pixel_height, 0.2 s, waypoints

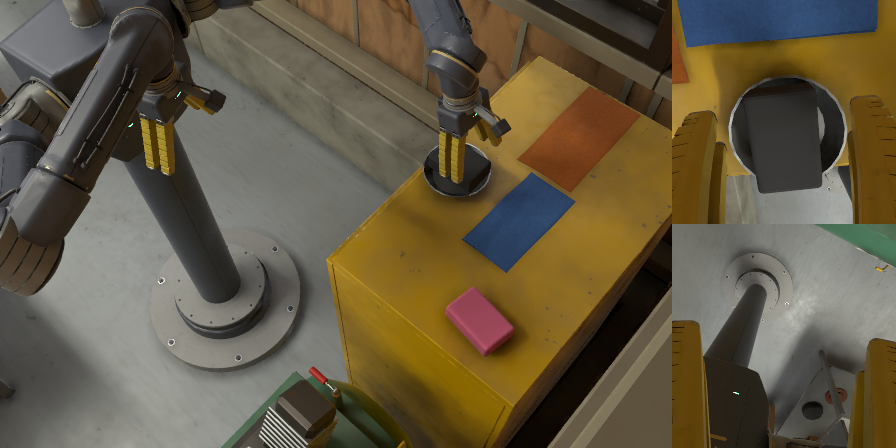R -331 959 731, 0 100 0, -43 0 -90, 110. L 186 1145 795, 18 97 -18, -69 0 -72, 94. Camera 1237, -6 87 50, 100 7 0

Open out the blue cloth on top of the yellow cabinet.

R184138278500500500500 L490177087500501499505
